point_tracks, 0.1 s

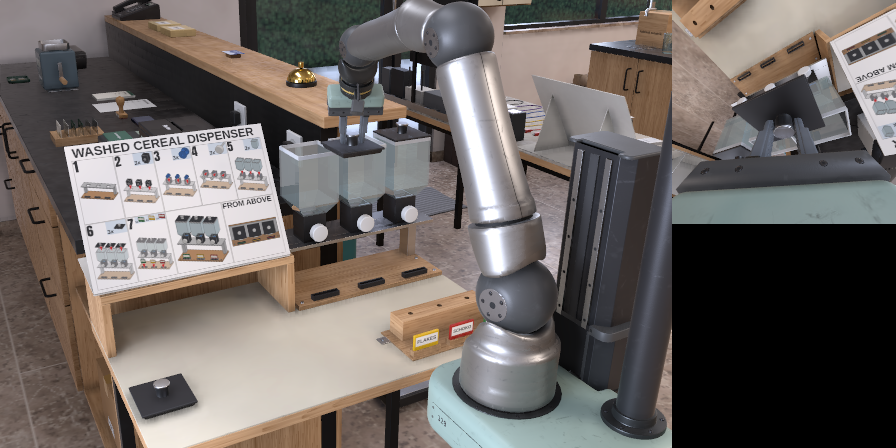R 35 -185 1538, -4 68 73, -100 3 -9, 28. Base. Camera 809, 0 -93 -38
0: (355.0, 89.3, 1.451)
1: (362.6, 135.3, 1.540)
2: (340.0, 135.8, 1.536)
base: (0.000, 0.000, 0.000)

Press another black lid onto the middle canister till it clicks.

0: (356.6, 85.2, 1.500)
1: (357.4, 129.9, 1.589)
2: (348.4, 130.1, 1.587)
